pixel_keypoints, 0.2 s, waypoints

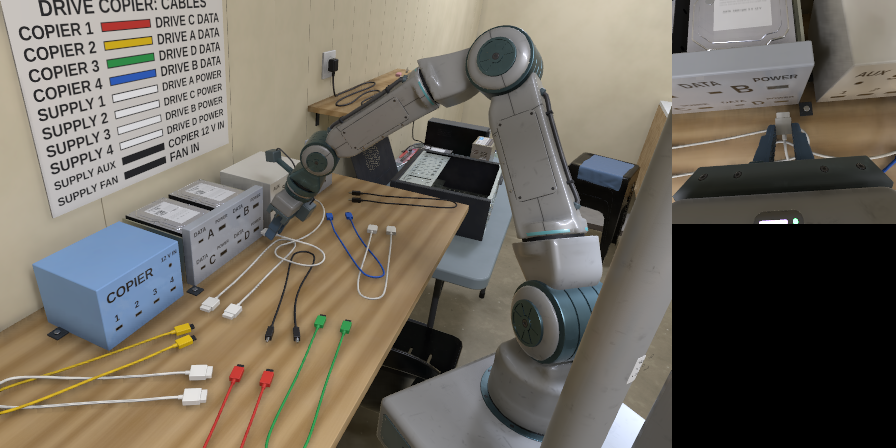R -132 14 1043, -47 66 58, 43 -40 81, 22. Base. Camera 548, 6 -88 -47

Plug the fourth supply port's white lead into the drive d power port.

R460449502434510509438505493 B500500500
